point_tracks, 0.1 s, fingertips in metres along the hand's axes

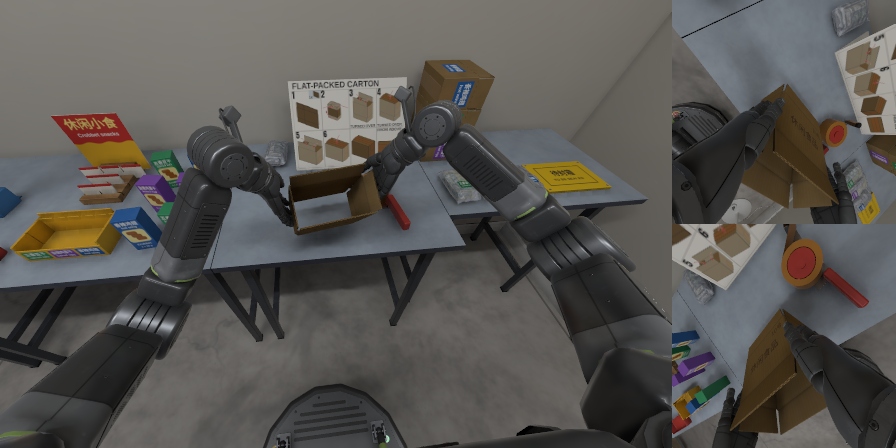R 20 -98 561, -93 33 19, 27 24 93, 30, tips 55 104 74, 27 143 97, 4 153 102, -18 145 97, -39 121 88. L -54 -81 544, 84 -7 54, 47 -40 -79, 30, tips 56 -104 74, 27 -144 96, 4 -154 101, -18 -145 97, -39 -123 85. Base. Head -6 46. Camera 1373, 0 -66 -75
0: (394.5, 160.5, 0.538)
1: (340.8, 175.6, 0.538)
2: (346.1, 184.4, 0.584)
3 thumb: (0.055, 0.104, 0.074)
4 index: (0.027, 0.143, 0.097)
5 middle: (0.004, 0.153, 0.102)
6 ring: (-0.018, 0.145, 0.097)
7 little: (-0.039, 0.121, 0.088)
10: (255.8, 185.7, 0.480)
11: (315.1, 180.4, 0.525)
12: (306.3, 192.1, 0.564)
13 thumb: (0.056, -0.104, 0.074)
14 index: (0.027, -0.144, 0.096)
15 middle: (0.004, -0.154, 0.101)
16 ring: (-0.018, -0.145, 0.097)
17 little: (-0.039, -0.123, 0.085)
base: (0.000, 0.000, 0.000)
head: (-0.106, 0.801)

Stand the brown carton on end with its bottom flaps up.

0: (393.0, 154.6, 0.549)
1: (341.7, 172.3, 0.543)
2: (346.9, 182.9, 0.586)
4 index: (0.027, 0.141, 0.099)
5 middle: (0.003, 0.151, 0.104)
6 ring: (-0.017, 0.144, 0.097)
7 little: (-0.040, 0.122, 0.086)
10: (260.1, 182.9, 0.483)
11: (318.2, 177.6, 0.530)
12: (310.3, 191.4, 0.565)
14 index: (0.027, -0.144, 0.097)
15 middle: (0.004, -0.149, 0.106)
16 ring: (-0.018, -0.143, 0.100)
